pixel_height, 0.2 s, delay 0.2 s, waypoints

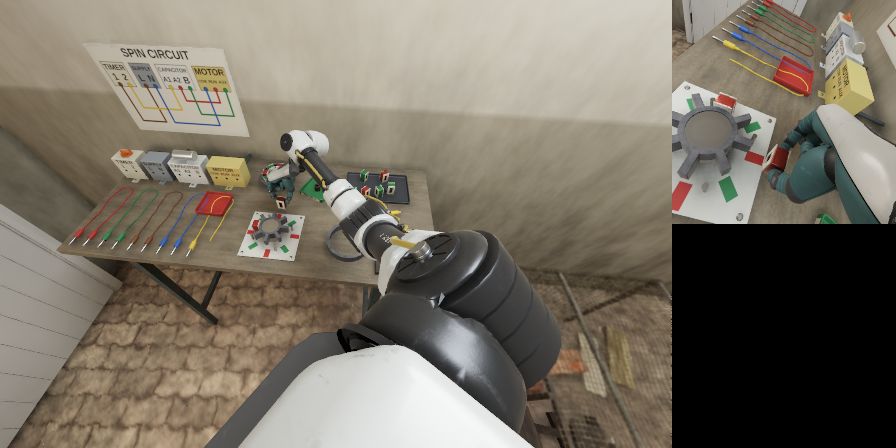R -179 612 577, -5 98 -20, -97 0 24, 11, tips 15 28 124, 15 64 125, 6 45 63, -10 42 56, -22 42 51. Base. Head -49 52. Camera 685, 0 79 61, 100 0 0

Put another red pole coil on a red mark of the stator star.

R276204060500488500489t501511497i502488497m500500500r500499501l501500500 B500500500
